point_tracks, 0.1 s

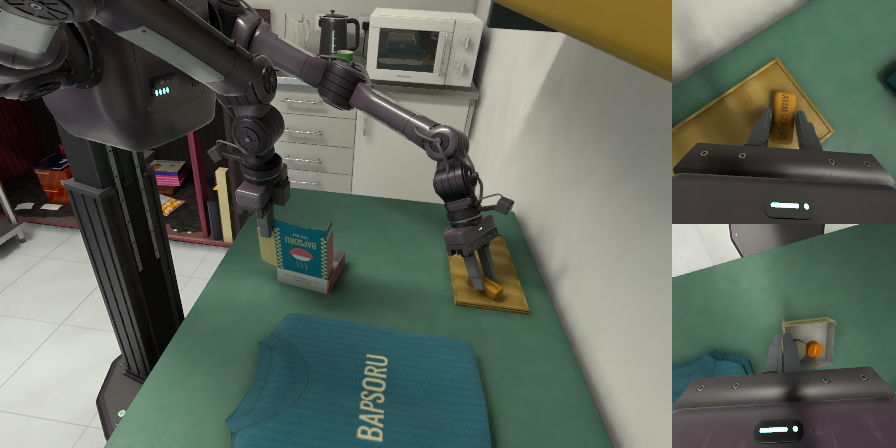R -130 10 787, -4 77 64, 31 -60 74, 0. L 300 113 844, 32 94 11, -76 32 -57, 31. Base. Camera 568, 4 -84 -53
0: (261.4, 175.1, 0.710)
1: (263.5, 231.8, 0.780)
2: (268.1, 225.3, 0.794)
10: (466.5, 222.8, 0.831)
11: (476.3, 283.9, 0.829)
12: (490.4, 273.8, 0.858)
base: (0.000, 0.000, 0.000)

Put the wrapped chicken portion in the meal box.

0: (261.3, 175.0, 0.710)
1: (263.6, 231.6, 0.780)
2: (268.2, 225.2, 0.794)
10: (466.5, 223.1, 0.831)
11: (476.5, 283.9, 0.830)
12: (490.2, 274.2, 0.858)
